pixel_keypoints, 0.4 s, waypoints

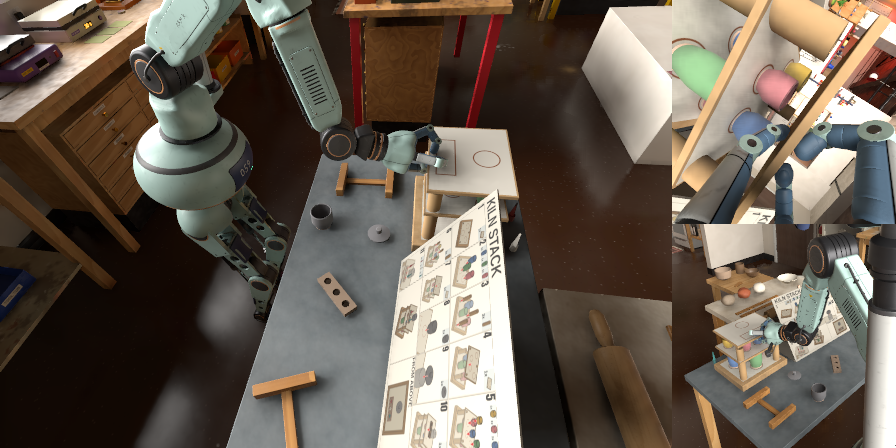R 246 -140 767, 97 15 20, 25 -62 -74, 10, tips 0 0 147, 17 10 109, -17 10 108. Base. Camera 705, -9 -64 -76

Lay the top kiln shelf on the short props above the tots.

R560390505603418512612398504t500516489i500498500m500499500 B500500500
